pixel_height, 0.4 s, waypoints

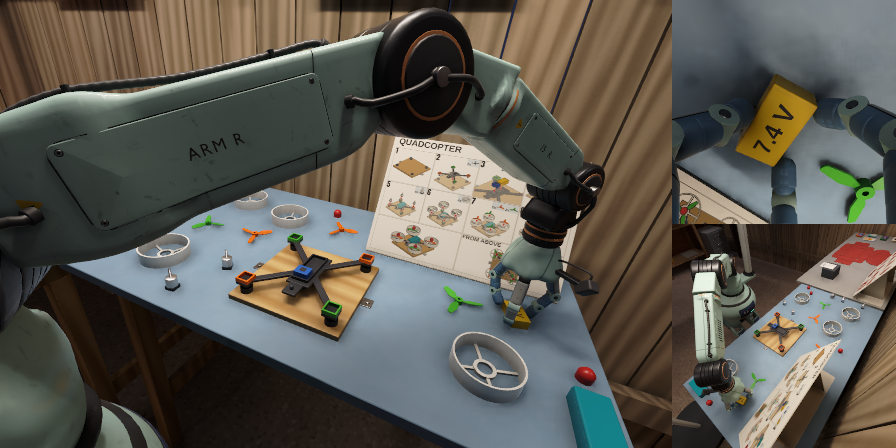R 361 383 456, 1 100 0, -99 1 14, 44, tips 0 -30 147, 26 15 147, -27 15 147. Base. Camera 406, 3 45 90, 100 -7 0

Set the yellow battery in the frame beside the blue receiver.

R512308022500500500493t500501500i498499500m507496500 B500500500
